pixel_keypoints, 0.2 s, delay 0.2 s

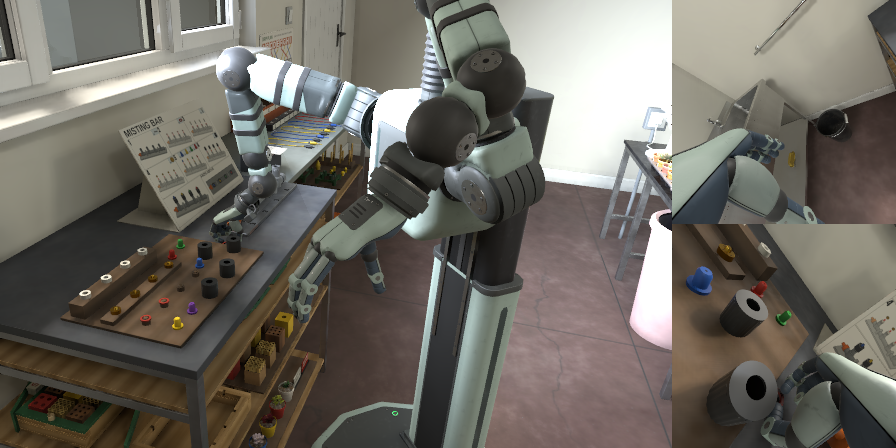R -286 53 1399, -4 90 43, -98 -13 17, 7, tips 15 25 90, 15 52 92, 5 37 55, -8 34 50. L 4 76 580, -5 90 43, 91 -14 40, 81, tips 13 10 103, 18 -89 104, 3 -89 105, -11 -90 102. Base. Camera 662, 5 -90 -43

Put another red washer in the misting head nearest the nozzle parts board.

R389459496394523496387521495t500504499i501495498m500501499r500501499 L508450500542590500459617500 B500500500
